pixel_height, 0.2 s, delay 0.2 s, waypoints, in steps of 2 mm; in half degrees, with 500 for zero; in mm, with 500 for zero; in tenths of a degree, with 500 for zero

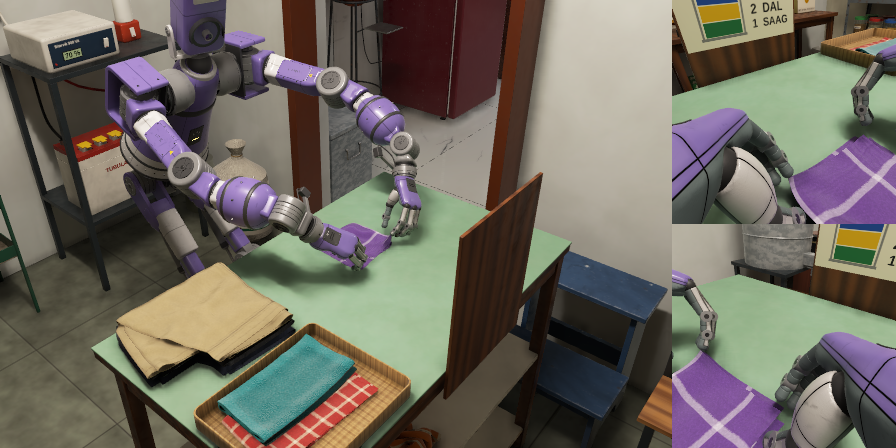R 15 927 1297, 19 87 46, 93 0 -38, 30, tips 15 24 124, 21 70 125, 5 70 125, -13 69 122. L 126 928 1423, -43 87 -24, -49 0 87, 30, tips 15 -24 124, 21 -69 125, 4 -69 125, -13 -70 122. Base. Camera 1766, -1 54 84, 100 2 0

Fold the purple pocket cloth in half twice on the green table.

R341251428494500492501t500498500i500500500m500500500r500500500 L392217428497500496501t500500500i500500501r500501500 B500500500
